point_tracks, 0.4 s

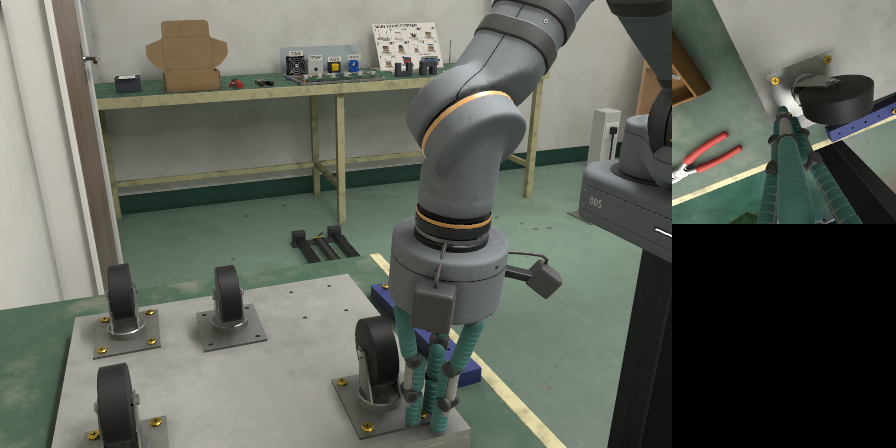R 93 188 594, -3 90 43, -65 -34 67, 14. Base. Camera 1215, -2 -93 -36
0: (439.8, 310.0, 0.542)
1: (440.2, 419.1, 0.583)
2: (414.3, 400.1, 0.606)
base: (0.000, 0.000, 0.000)

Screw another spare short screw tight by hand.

0: (425.0, 312.9, 0.538)
1: (421.3, 418.8, 0.583)
2: (420.2, 403.9, 0.601)
